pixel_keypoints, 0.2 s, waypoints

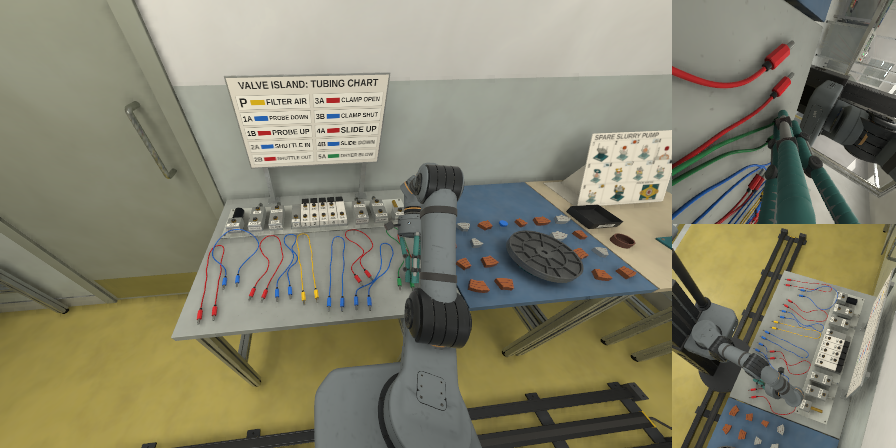R 240 172 701, -8 98 -19, 83 -4 -56, 14. Base. Head -5 44. Camera 631, 0 -72 -69

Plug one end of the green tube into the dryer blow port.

R577522492573577487579579498
